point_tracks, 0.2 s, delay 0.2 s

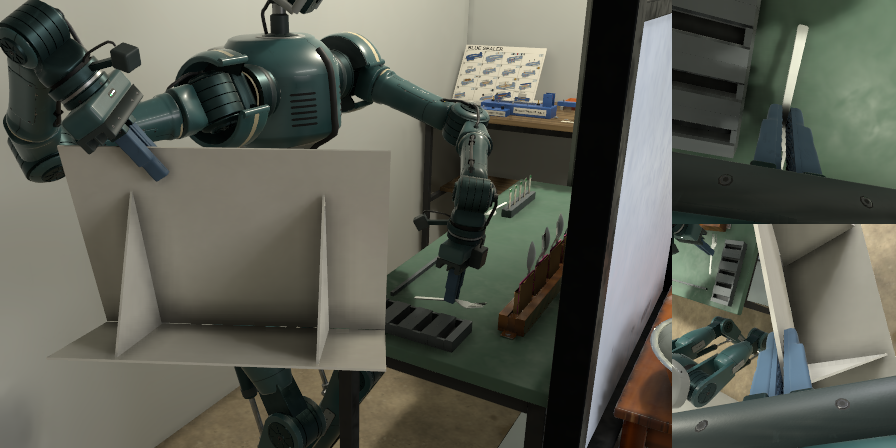R -227 -72 873, 57 69 45, -6 58 -81, 3. L 222 135 1305, -11 90 42, 55 -30 78, 6. Base. Camera 623, -1 -94 -34
0: (89.0, 93.6, 0.819)
1: (159.8, 162.1, 0.882)
2: (154.9, 171.2, 0.864)
10: (462.9, 237.6, 1.255)
11: (453.9, 291.1, 1.316)
12: (448.3, 296.3, 1.295)
base: (0.000, 0.000, 0.000)

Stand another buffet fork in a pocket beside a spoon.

0: (88.6, 92.9, 0.819)
1: (159.6, 161.6, 0.881)
2: (155.3, 169.6, 0.865)
10: (451.1, 219.8, 1.262)
11: (459.3, 278.4, 1.302)
12: (455.0, 282.2, 1.286)
